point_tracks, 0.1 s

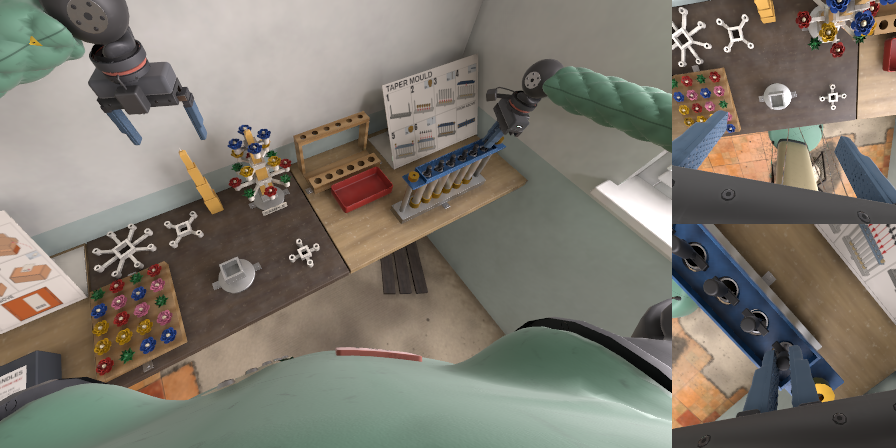R 471 -255 890, -21 50 84, 2 -85 52, 13. L -312 -167 536, 0 52 85, 99 -10 6, 110. Base. Camera 841, 0 -52 -85
0: (515.8, 107.9, 0.790)
1: (488.6, 144.2, 0.882)
2: (486.0, 136.8, 0.899)
10: (128.0, 70.5, 0.434)
11: (203.2, 130.4, 0.540)
12: (131.4, 136.1, 0.532)
base: (0.000, 0.000, 0.000)

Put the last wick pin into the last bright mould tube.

0: (515.8, 107.9, 0.789)
1: (489.3, 146.0, 0.878)
2: (485.4, 135.2, 0.902)
10: (127.8, 70.5, 0.434)
11: (203.1, 130.5, 0.540)
12: (131.3, 136.2, 0.532)
